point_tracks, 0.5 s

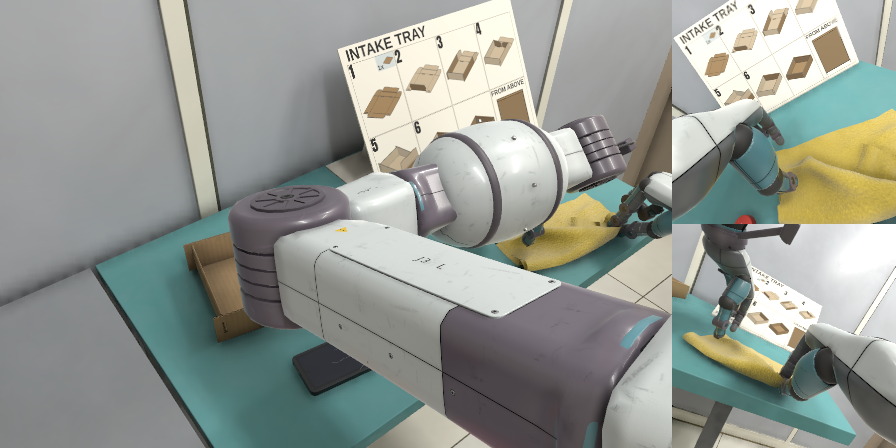R 485 2 1049, -38 39 84, -43 -88 21, 0, tips 15 49 153, 26 63 155, 9 56 79. L 296 -1 1039, 8 72 69, 58 52 -62, 35, tips 21 -19 153, 21 -96 155, 9 -54 93. Base. Camera 710, -1 -76 -65
0: (678.0, 194.2, 0.948)
1: (621.7, 229.3, 1.047)
2: (615.5, 219.1, 1.051)
3: (0.015, 0.049, 0.153)
4: (0.026, 0.063, 0.155)
5: (0.009, 0.056, 0.079)
10: (518.2, 166.6, 0.957)
11: (522.3, 231.0, 1.022)
12: (497.5, 213.9, 1.057)
13: (0.021, -0.019, 0.153)
14: (0.021, -0.096, 0.155)
15: (0.009, -0.054, 0.093)
base: (0.000, 0.000, 0.000)

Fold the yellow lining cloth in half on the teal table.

0: (677.7, 194.4, 0.949)
1: (621.5, 229.5, 1.048)
2: (615.3, 219.2, 1.052)
3: (0.022, 0.069, 0.147)
4: (0.028, 0.045, 0.148)
5: (0.009, 0.056, 0.078)
10: (518.4, 162.6, 0.954)
11: (522.5, 227.5, 1.019)
12: (497.6, 210.4, 1.053)
13: (0.022, -0.019, 0.153)
14: (0.021, -0.097, 0.155)
15: (0.008, -0.054, 0.093)
